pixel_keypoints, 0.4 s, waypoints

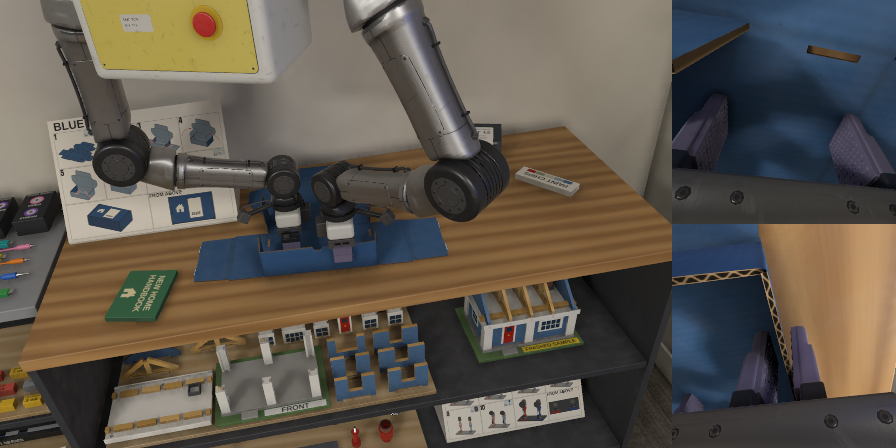R 14 61 1260, 9 81 58, 5 58 -81, 15. L -99 39 1367, 9 81 58, -6 -57 82, 88. Base. Camera 824, -9 -81 -58

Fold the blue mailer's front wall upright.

R502474506506539500506547510 L450467505458509507457554503 B500500500
